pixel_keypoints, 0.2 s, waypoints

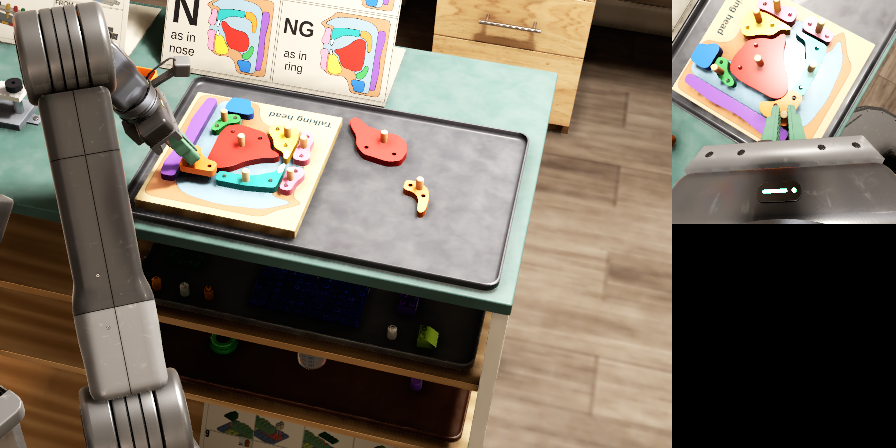R -229 -112 1700, 47 51 72, 34 65 -68, 10. Base. Camera 1168, 2 -72 -69

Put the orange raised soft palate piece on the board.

R308329503352391501355402505 B500500500
